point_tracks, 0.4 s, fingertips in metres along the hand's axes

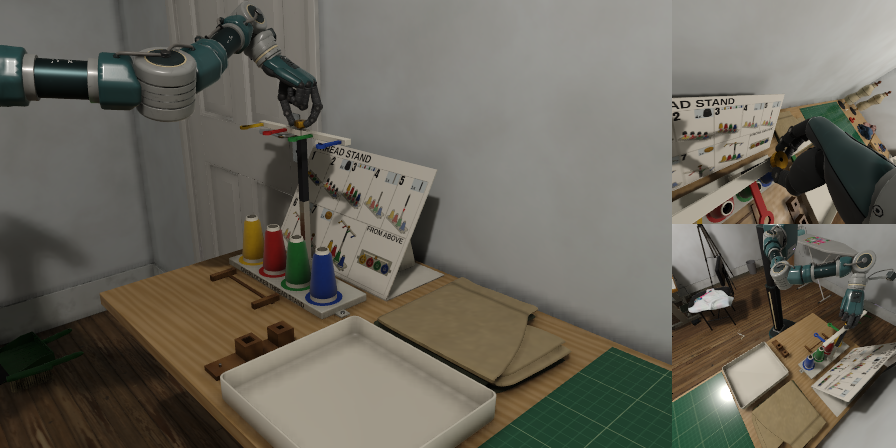R -77 -223 1261, 2 94 35, 98 6 -21, 20, tips 15 29 124, 24 65 125, 6 64 125, -10 43 56, -22 42 51. Base. Camera 1384, -2 -94 -35
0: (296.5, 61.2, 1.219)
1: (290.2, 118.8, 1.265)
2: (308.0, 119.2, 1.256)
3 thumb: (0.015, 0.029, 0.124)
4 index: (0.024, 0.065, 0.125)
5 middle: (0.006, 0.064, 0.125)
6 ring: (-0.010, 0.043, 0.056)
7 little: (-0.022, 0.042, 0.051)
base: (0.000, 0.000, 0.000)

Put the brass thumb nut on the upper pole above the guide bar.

0: (295.9, 61.4, 1.216)
1: (290.0, 119.4, 1.260)
2: (308.2, 118.9, 1.259)
3 thumb: (0.015, 0.028, 0.124)
4 index: (0.024, 0.066, 0.125)
5 middle: (0.006, 0.065, 0.125)
6 ring: (-0.011, 0.043, 0.056)
